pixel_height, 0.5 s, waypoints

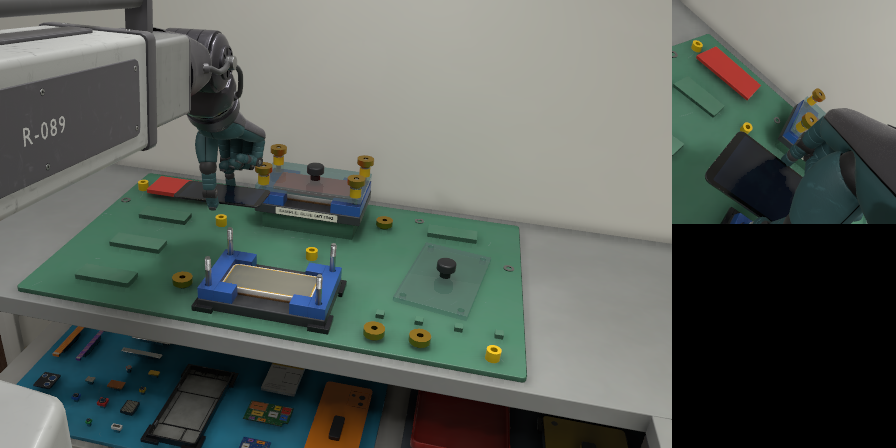R -136 407 845, 1 100 -5, 22 5 97, 31, tips 15 10 123, 15 79 123, 7 33 76, -8 30 69, -17 30 61. Base. Camera 536, 3 47 88, 100 -5 0

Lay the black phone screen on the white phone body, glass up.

R271237100495500499485t500506499i500493500m500500501r500500499l501500502
